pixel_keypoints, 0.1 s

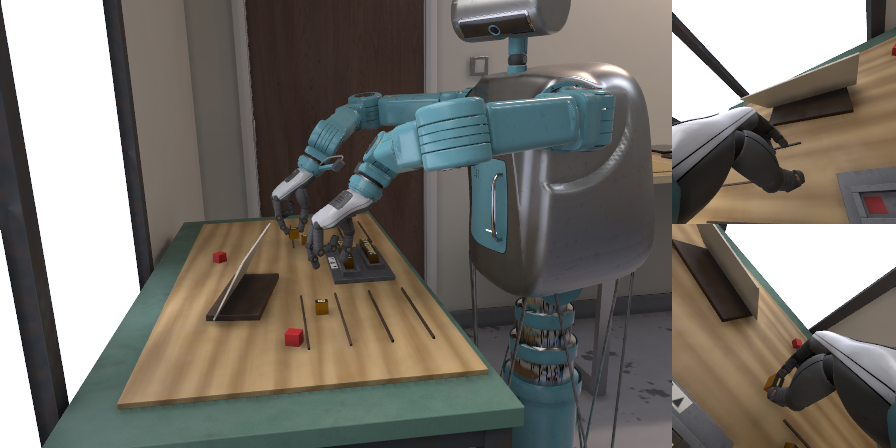R -102 9 1326, 8 96 26, -96 14 -23, 9, tips 15 29 124, 16 60 125, 6 44 63. L -11 66 1076, -4 93 37, 86 -16 48, 27, tips 15 -18 124, 15 -76 126, 7 -44 74. Base. Camera 401, -4 -97 -24

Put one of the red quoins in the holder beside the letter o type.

R462433467474509467465512469t501512497i502488496m500500500 L486470450495560452473571439t500500500i499501500m500500499 B500500500
